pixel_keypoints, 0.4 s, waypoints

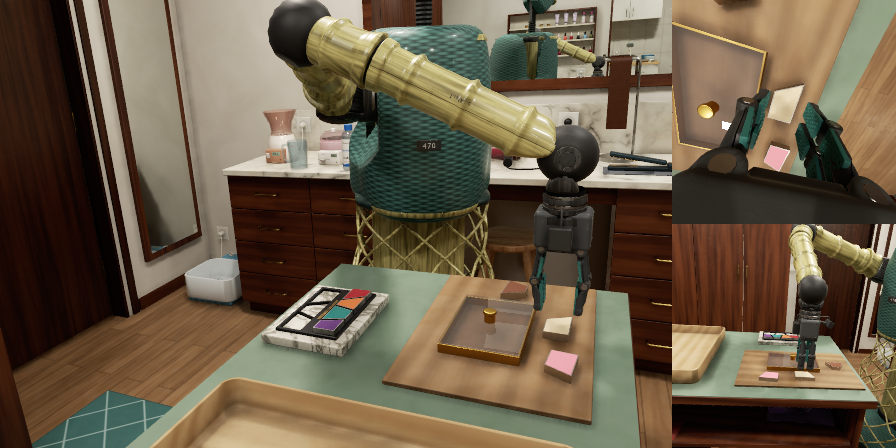R 359 117 887, 7 96 29, 89 7 -45, 46. Base. Camera 464, -7 -95 -29

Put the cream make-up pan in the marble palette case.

R724536515 B500500500
